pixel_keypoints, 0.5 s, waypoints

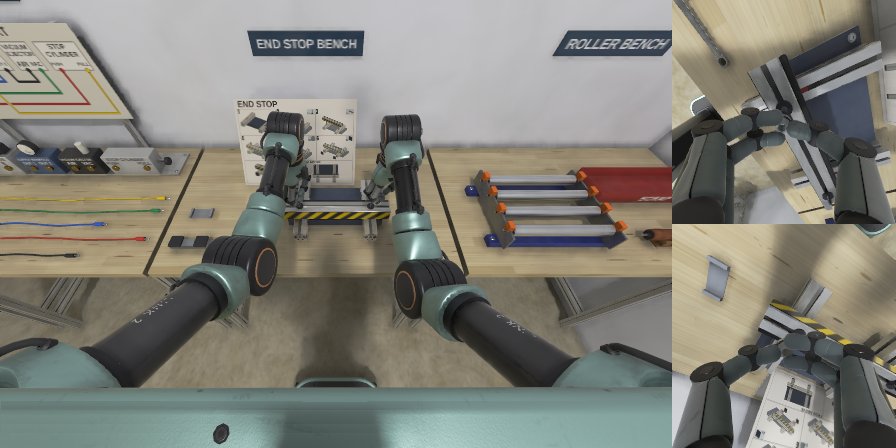R 133 -82 740, 0 47 88, -85 47 -25, 2, tips 0 -12 129, 12 8 131, -12 7 131. L -111 -76 759, 0 58 81, 47 -72 51, 2, tips 0 11 130, 12 -9 131, -12 -6 130. Base. Head 0 54. Camera 1572, 0 -58 -81

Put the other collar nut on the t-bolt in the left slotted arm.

R542410529537454516535459513t500504498i500496498m500496498 L457415500463458497461463503t500497499i500506496m500503498 B500500500 E499500
